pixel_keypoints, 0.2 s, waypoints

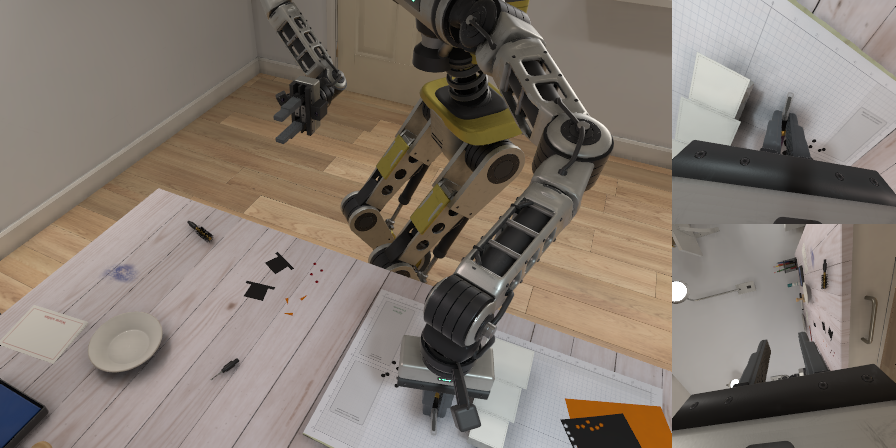R -108 -193 1010, -45 60 -66, 0 74 67, 40. L 135 249 691, 1 74 67, -98 -11 13, 8. Camera 666, -1 -74 -67

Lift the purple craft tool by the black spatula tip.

L612680477592755479606759480
